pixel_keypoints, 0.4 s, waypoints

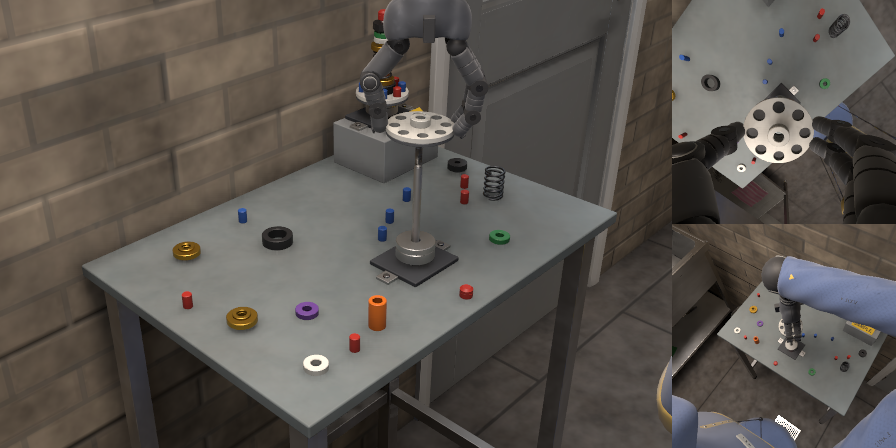R 121 -143 1161, 3 86 51, 100 -1 -6, 85, tips 0 -62 176, 15 46 178, -15 46 178. Camera 686, -1 -87 -50

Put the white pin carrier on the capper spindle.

R587341553553457549617456550t500513500i500490499m500490499
